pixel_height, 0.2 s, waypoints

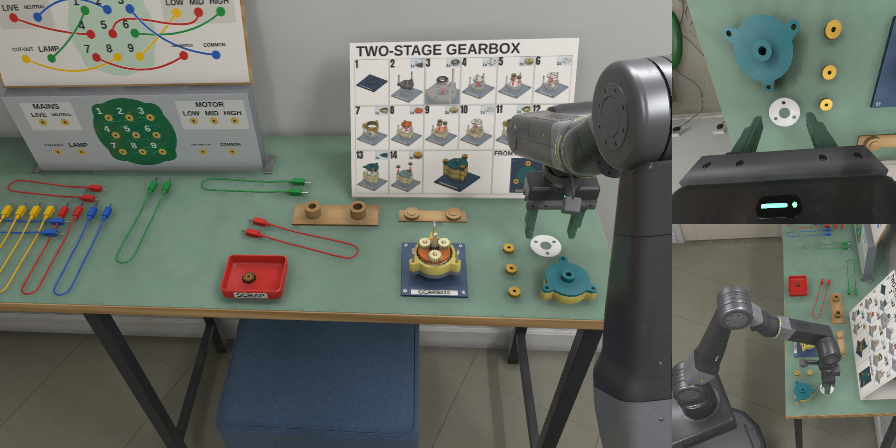R 318 814 751, 0 100 0, -100 0 7, 62. Base. Camera 861, -6 71 70, 100 8 0

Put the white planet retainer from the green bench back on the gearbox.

R548232041500501500500 B500500500
